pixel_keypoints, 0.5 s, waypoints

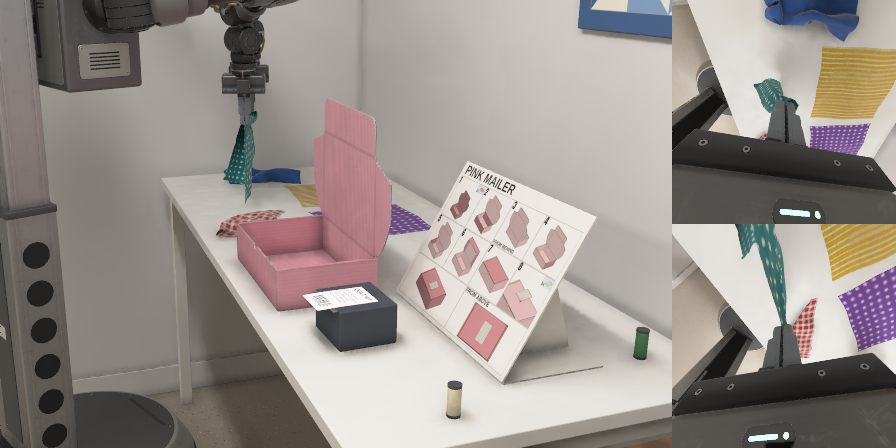R -241 -277 2234, 0 94 34, 100 -1 4, 2. L -246 -332 2406, 0 97 25, 100 -1 5, 2. Base. Camera 1412, 1 -96 -29

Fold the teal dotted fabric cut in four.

R406267495406335495411335495 L414254497416318498412318498 B500500500
